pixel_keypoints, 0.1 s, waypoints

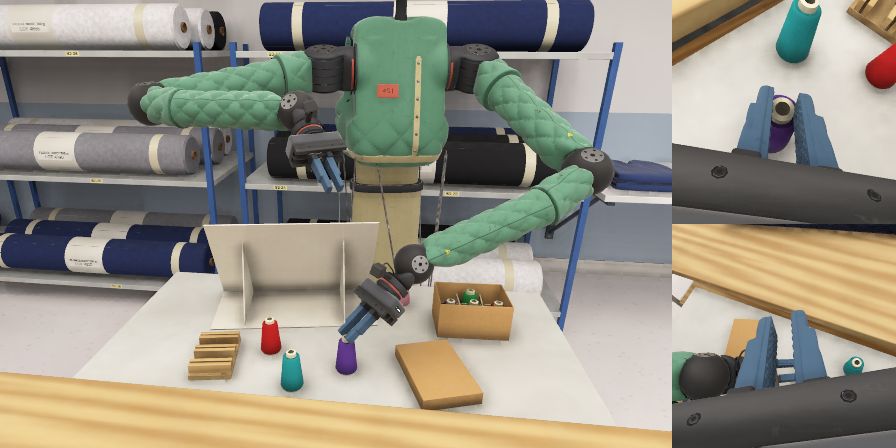R -6 -75 883, 37 80 -48, -89 16 -42, 14. L 25 232 969, -70 70 -16, -50 -31 81, 18. Base. Camera 653, 0 -93 -36

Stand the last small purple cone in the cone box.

R475376499504440499488443499 L549585490508642482513649497 B500500500
